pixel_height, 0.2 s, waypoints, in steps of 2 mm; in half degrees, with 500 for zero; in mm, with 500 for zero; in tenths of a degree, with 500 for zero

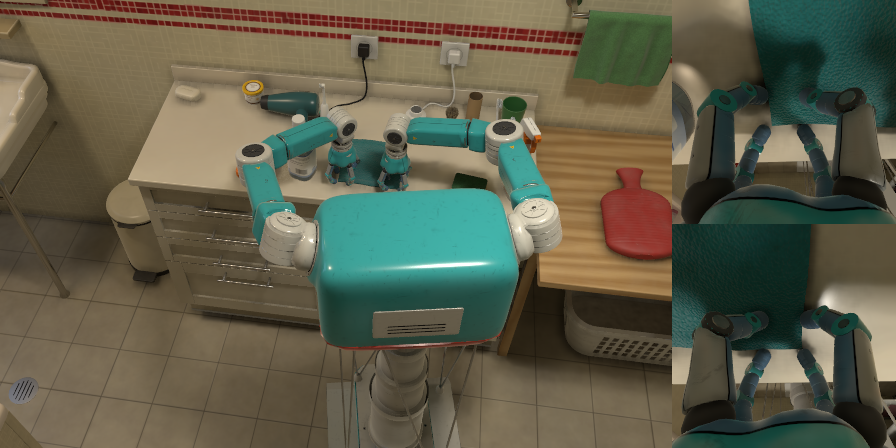R 133 1496 1384, -1 100 1, 56 1 -83, 43, tips 0 -28 123, 29 0 123, 0 29 123, -28 0 123. L -18 1496 1415, 0 100 0, 83 0 55, 43, tips 0 28 122, 29 0 123, 0 -29 123, -28 0 123. Base. Camera 2379, -2 77 64, 100 3 0

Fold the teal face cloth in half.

R393182440499500500496t500503501i496500500m500496500r504500500 L341176439499500501496t500498501i495500500m500505500r505500500 B500500500
